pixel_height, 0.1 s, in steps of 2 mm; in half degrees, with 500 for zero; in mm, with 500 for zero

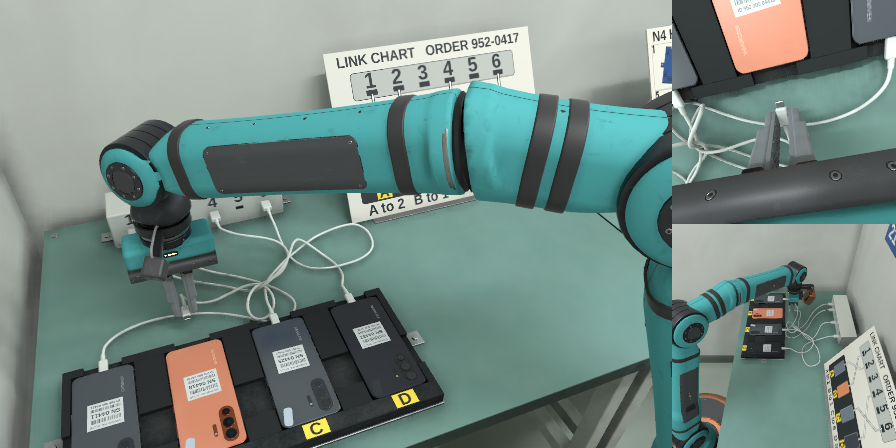R -213 561 531, 3 100 -6, -94 0 -35, 11. Camera 1433, 0 62 79, 100 0 0

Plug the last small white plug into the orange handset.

R186316426500499501489
